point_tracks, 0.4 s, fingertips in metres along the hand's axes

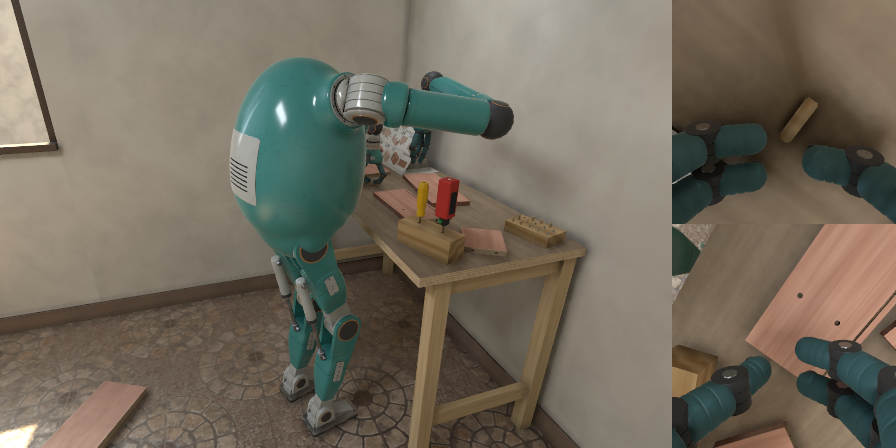R 262 -216 1356, -15 91 39, 54 -26 80, 14, tips 0 -16 145, 12 15 146, -12 15 147. L 148 -171 1733, -1 92 40, 84 22 -49, 18, tips 0 18 130, 12 -17 130, -12 -17 131. Base. Camera 1325, 1 -91 -41
0: (423.4, 120.3, 1.310)
1: (413.0, 157.7, 1.343)
2: (416.9, 156.4, 1.370)
3 thumb: (0.000, -0.016, 0.145)
4 index: (0.012, 0.015, 0.146)
5 middle: (-0.012, 0.015, 0.147)
10: (371.5, 154.1, 1.685)
11: (374.2, 183.1, 1.724)
12: (366.2, 181.5, 1.742)
13 thumb: (0.000, 0.018, 0.130)
14 index: (0.012, -0.017, 0.130)
15 middle: (-0.012, -0.017, 0.131)
base: (0.000, 0.000, 0.000)

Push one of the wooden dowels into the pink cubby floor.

0: (423.4, 120.3, 1.309)
1: (412.9, 157.7, 1.342)
2: (417.0, 156.4, 1.370)
4 index: (0.012, 0.015, 0.147)
10: (372.2, 156.8, 1.689)
11: (374.7, 185.6, 1.729)
12: (366.7, 183.9, 1.747)
14 index: (0.012, -0.016, 0.131)
15 middle: (-0.012, -0.016, 0.130)
